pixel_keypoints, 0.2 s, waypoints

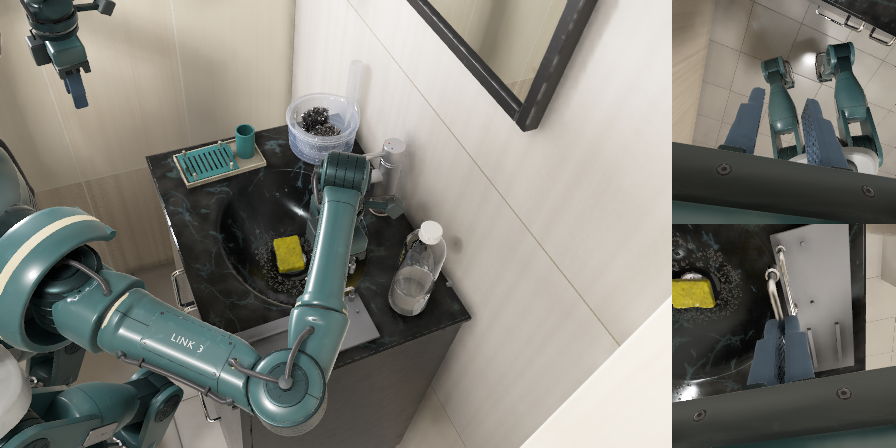R -7 64 979, -9 63 77, 40 73 -55, 4. L -435 -219 997, -10 62 78, 54 69 -48, 34. Base. Camera 1758, 9 -62 -78

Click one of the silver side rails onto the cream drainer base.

R482453525475517521479530524 L222210500 B500500500
